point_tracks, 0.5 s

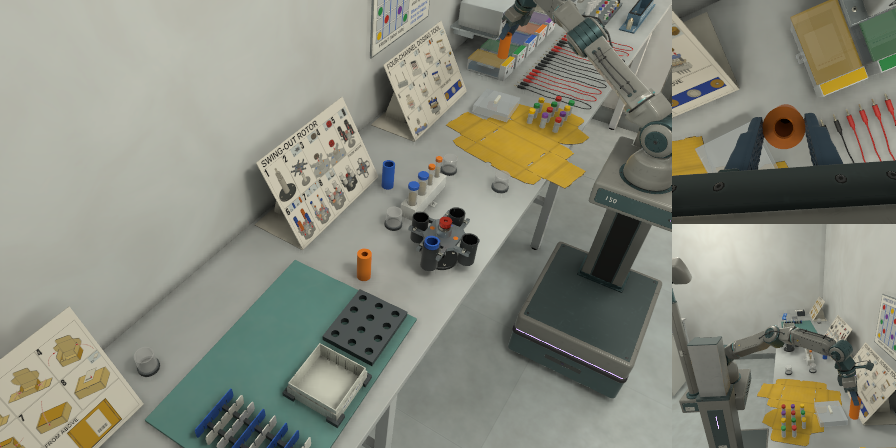R 651 -723 2259, -19 49 85, 80 -43 42, 39. Base. Camera 2083, -1 -72 -69
0: (520.6, 7.8, 2.157)
1: (500.9, 35.3, 2.247)
2: (511.4, 30.7, 2.272)
base: (0.000, 0.000, 0.000)

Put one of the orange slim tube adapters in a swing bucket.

0: (526.7, -3.3, 2.122)
1: (507.0, 24.7, 2.213)
2: (516.6, 20.7, 2.235)
